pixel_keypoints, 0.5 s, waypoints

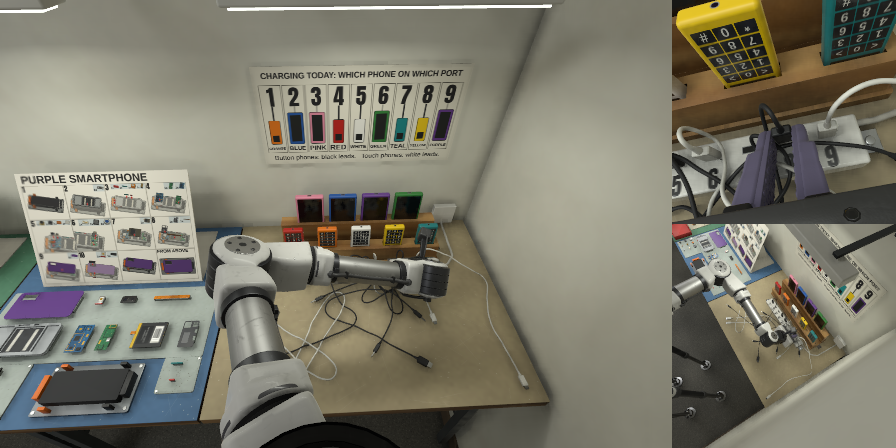R 178 104 850, -3 -1 100, 100 -4 3, 15. Base. Head -3 44. Camera 723, 0 -72 -69

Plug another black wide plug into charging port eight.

R577571509561560508569559507 B500500500
